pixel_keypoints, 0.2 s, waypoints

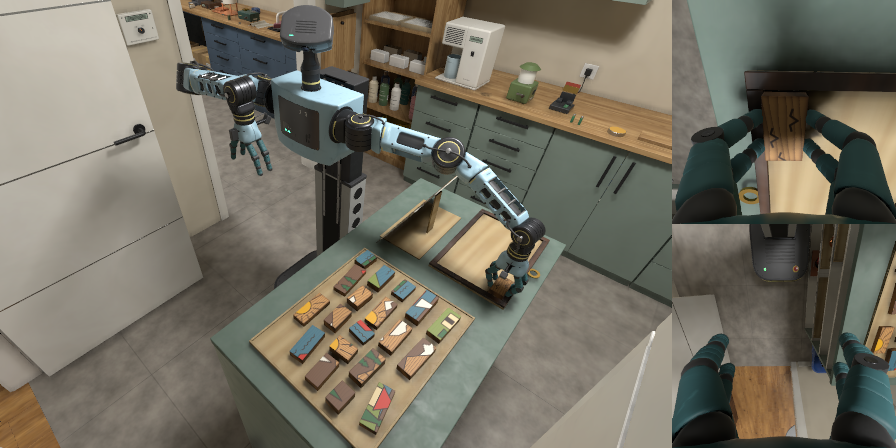R -264 -196 1148, -2 75 66, 74 46 -49, 112, tips 19 -66 131, 19 66 131, -19 66 131, -19 -66 131. L 518 189 1151, -2 75 66, -75 -45 49, 39, tips 19 28 131, 19 -27 131, -19 -27 131, -19 28 131. Base. Camera 1787, 2 -75 -66

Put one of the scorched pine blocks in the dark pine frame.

R409352499 L677550500657584497671596503t500498499i500504499m500504499r500496499 B500500500
